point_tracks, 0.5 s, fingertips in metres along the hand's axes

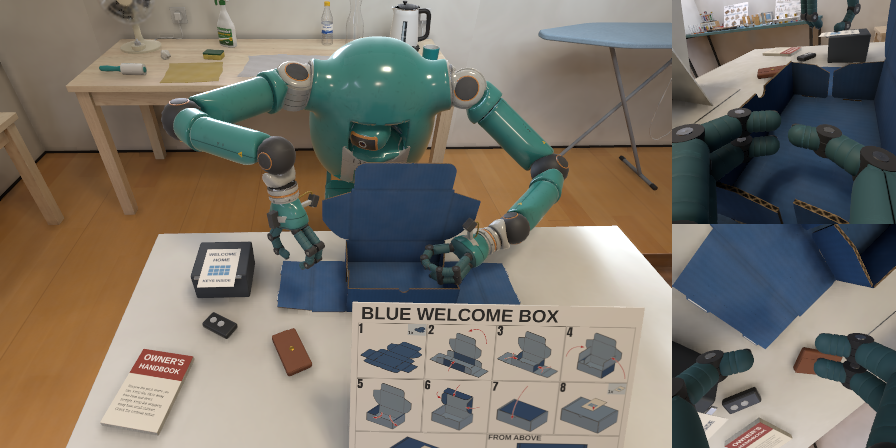R -83 81 878, 12 90 43, 74 20 -64, 48, tips 0 -33 130, 12 32 130, -12 32 131. L 200 102 913, -90 39 -19, -37 -46 81, 6, tips 0 12 129, 12 -11 130, -12 -11 130. Base. Camera 734, 1 -77 -64
0: (286.1, 209.9, 0.826)
1: (285.3, 257.2, 0.899)
2: (307.2, 265.5, 0.856)
3 thumb: (0.000, -0.033, 0.130)
4 index: (0.012, 0.032, 0.130)
5 middle: (-0.012, 0.032, 0.131)
10: (470.9, 247.3, 0.936)
11: (422.4, 266.2, 0.924)
12: (428.7, 272.6, 0.903)
13 thumb: (0.000, 0.012, 0.129)
14 index: (0.012, -0.011, 0.130)
15 middle: (-0.012, -0.011, 0.130)
base: (0.000, 0.000, 0.000)

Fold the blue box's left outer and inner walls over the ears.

0: (268.6, 237.5, 0.871)
1: (269.2, 280.4, 0.944)
2: (289.1, 289.4, 0.901)
5 middle: (-0.012, 0.032, 0.130)
10: (469.5, 251.8, 0.946)
11: (421.1, 269.3, 0.932)
12: (427.5, 275.9, 0.911)
15 middle: (-0.012, -0.010, 0.130)
